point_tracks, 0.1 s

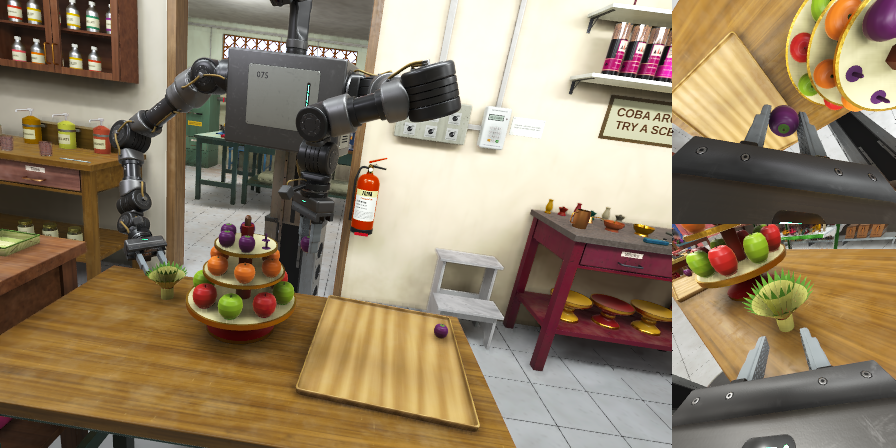R -534 134 1144, 59 63 -51, -71 11 -69, 45. L -66 49 908, -13 95 28, -56 -30 77, 36. Base. Camera 578, 13 -95 -29
0: (141.9, 241.6, 1.204)
1: (166.6, 265.8, 1.166)
2: (144.1, 270.0, 1.121)
10: (312.9, 194.3, 0.875)
11: (301.3, 239.6, 0.930)
12: (313.2, 247.8, 0.887)
base: (0.000, 0.000, 0.000)

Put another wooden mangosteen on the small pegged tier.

0: (141.8, 241.5, 1.205)
1: (166.5, 265.7, 1.166)
2: (144.0, 269.9, 1.122)
10: (295.1, 177.9, 0.897)
11: (285.8, 223.7, 0.948)
12: (294.6, 229.7, 0.913)
